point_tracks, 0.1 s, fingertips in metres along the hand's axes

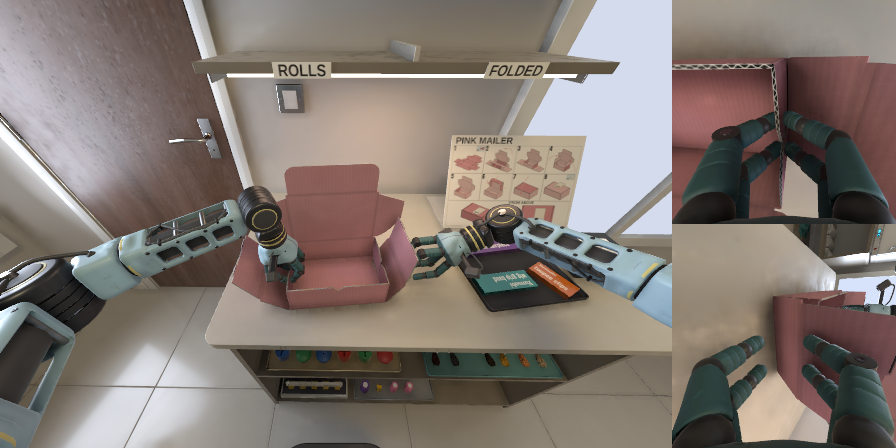R 191 103 567, -82 46 34, -57 -59 -57, 39, tips 18 -28 131, 19 28 131, -19 28 131, -19 -28 131. L -119 124 573, 10 69 72, -99 12 3, 0, tips 20 5 128, 19 -9 130, -19 -7 129, -19 7 129. Base. Head 0 41. Camera 524, 0 -75 -66
0: (458.2, 243.3, 0.526)
1: (414.9, 269.3, 0.584)
2: (405.9, 257.9, 0.551)
3 thumb: (0.018, -0.028, 0.131)
4 index: (0.019, 0.028, 0.131)
5 middle: (-0.019, 0.028, 0.131)
6 ring: (-0.019, -0.028, 0.131)
10: (274.6, 242.2, 0.487)
11: (284.5, 272.1, 0.573)
12: (292.2, 271.2, 0.573)
13 thumb: (0.020, 0.005, 0.128)
14 index: (0.019, -0.009, 0.130)
15 middle: (-0.019, -0.007, 0.129)
16 ring: (-0.019, 0.007, 0.129)
base: (0.000, 0.000, 0.000)
head: (0.000, 0.720)

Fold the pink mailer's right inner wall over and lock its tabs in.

0: (443.9, 241.2, 0.519)
1: (401.2, 267.9, 0.576)
2: (391.4, 255.9, 0.541)
4 index: (0.019, 0.029, 0.130)
5 middle: (-0.019, 0.029, 0.131)
10: (274.6, 242.5, 0.487)
11: (284.5, 272.2, 0.574)
12: (292.3, 271.4, 0.573)
13 thumb: (0.020, -0.002, 0.124)
14 index: (0.019, 0.002, 0.126)
15 middle: (-0.019, 0.008, 0.121)
16 ring: (-0.019, -0.009, 0.120)
head: (0.003, 0.721)
